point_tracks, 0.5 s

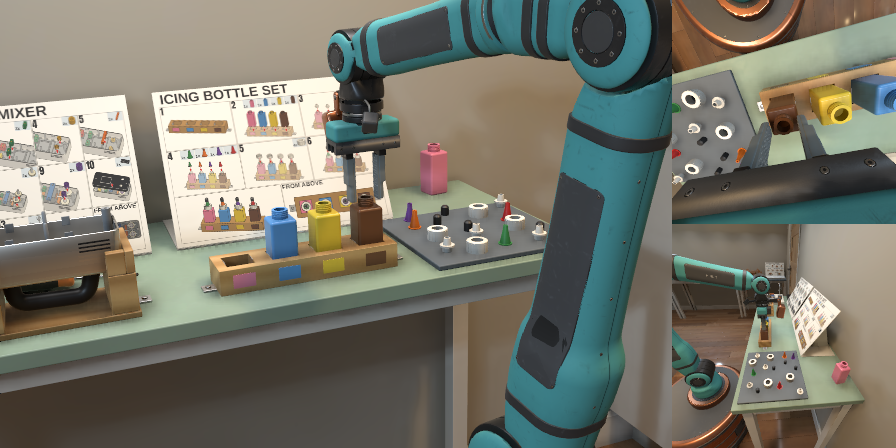R 48 -52 1395, 5 95 30, -94 15 -31, 36. Camera 506, -4 -95 -31
0: (361.3, 119.3, 1.358)
1: (379.9, 189.1, 1.404)
2: (348.1, 193.8, 1.386)

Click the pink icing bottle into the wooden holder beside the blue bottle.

0: (390.2, 90.5, 1.424)
1: (401.5, 154.5, 1.489)
2: (372.2, 158.8, 1.469)
